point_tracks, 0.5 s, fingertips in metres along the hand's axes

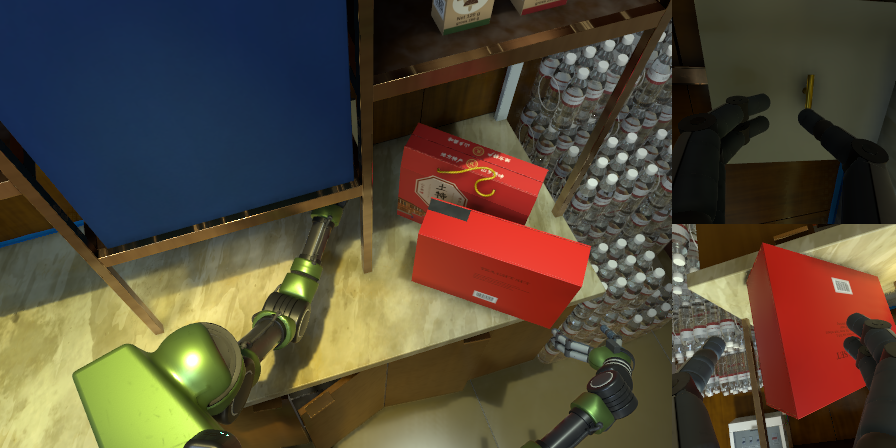R 589 263 1409, -18 -34 92, -98 12 -15, 112, tips 0 -65 145, 12 64 147, -12 64 147. L -28 -199 1711, -12 -74 66, 4 66 75, 26, tips 0 22 145, 12 -21 146, -12 -21 147. Camera 1571, -5 -50 -86
0: (611.1, 360.3, 1.298)
1: (605.1, 328.8, 1.419)
2: (554.8, 336.7, 1.399)
3 thumb: (0.000, -0.065, 0.145)
4 index: (0.012, 0.064, 0.147)
5 middle: (-0.012, 0.064, 0.147)
10: (329.9, 183.5, 1.632)
11: (325.6, 160.5, 1.728)
12: (324.8, 148.8, 1.694)
13 thumb: (0.000, 0.022, 0.145)
14 index: (0.012, -0.021, 0.146)
15 middle: (-0.012, -0.021, 0.147)

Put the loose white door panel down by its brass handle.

0: (611.8, 361.6, 1.298)
1: (605.5, 330.2, 1.419)
2: (555.4, 338.0, 1.398)
10: (332.1, 176.9, 1.639)
11: (326.3, 154.6, 1.735)
12: (324.5, 142.9, 1.700)
14 index: (0.012, -0.021, 0.147)
